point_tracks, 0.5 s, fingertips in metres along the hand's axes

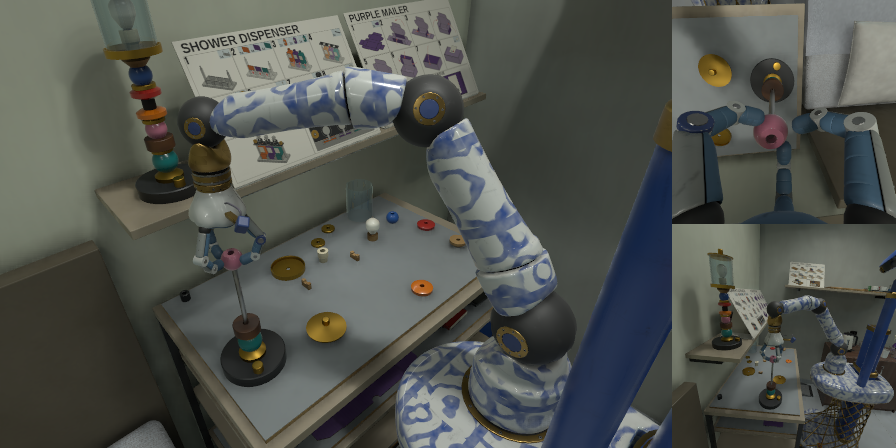R -194 71 748, 1 89 46, -99 8 -13, 36, tips 0 -32 133, 16 9 129, -23 14 133. Base. Camera 734, -5 -84 -54
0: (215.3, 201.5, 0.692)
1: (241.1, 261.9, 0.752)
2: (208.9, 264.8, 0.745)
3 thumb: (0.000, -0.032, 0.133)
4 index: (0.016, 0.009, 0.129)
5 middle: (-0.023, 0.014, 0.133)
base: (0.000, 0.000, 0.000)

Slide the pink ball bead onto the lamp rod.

0: (206.2, 245.2, 0.683)
1: (241.1, 281.7, 0.775)
2: (219.5, 286.7, 0.774)
3 thumb: (0.000, -0.025, 0.131)
4 index: (0.016, 0.010, 0.129)
5 middle: (-0.017, 0.006, 0.129)
